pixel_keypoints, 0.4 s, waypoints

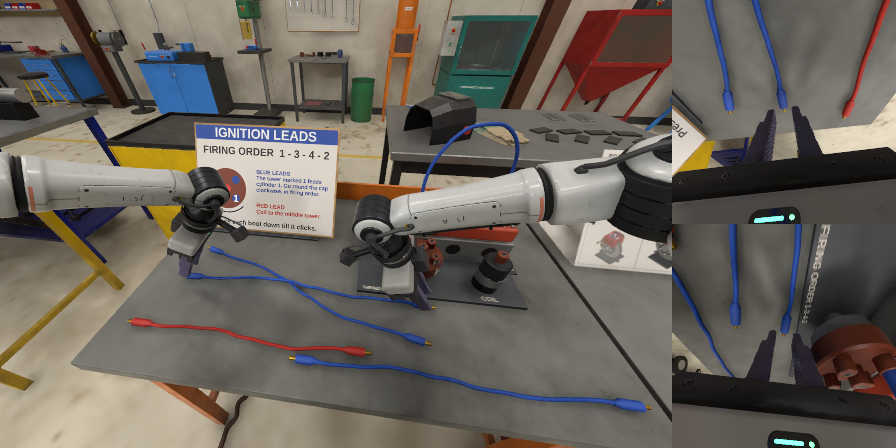R 192 160 515, 51 65 57, 21 -73 65, 26. L -358 101 580, -49 64 59, -7 65 -76, 26. Base. Camera 506, 0 -76 -65

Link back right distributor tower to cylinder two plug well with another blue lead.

R563570566583632540581610537 L367533546355585541364562538 B500500500
